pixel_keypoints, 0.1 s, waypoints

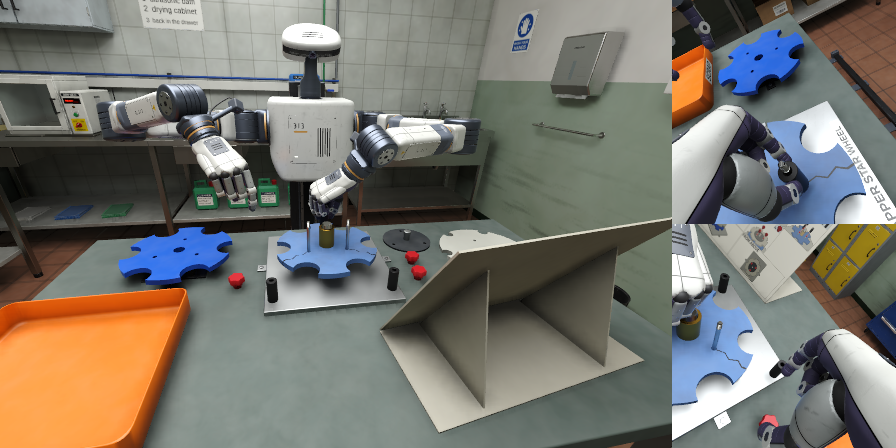R -199 -50 641, 10 84 54, 71 32 -63, 35, tips 15 12 124, 15 81 125, 7 44 74, -10 40 66, -22 39 59. L -31 -24 770, -8 76 65, 98 -7 20, 7, tips 15 -31 124, 15 -62 125, 7 -43 69, -10 -40 61, -21 -39 55. Base. Camera 420, 3 -90 -44

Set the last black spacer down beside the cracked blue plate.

R390382501401459498412468504t500500500m500500500r500500500l500500500 L490399475491463476484463478t501490498i501511497m500500498r500500499l500500499 B500500500
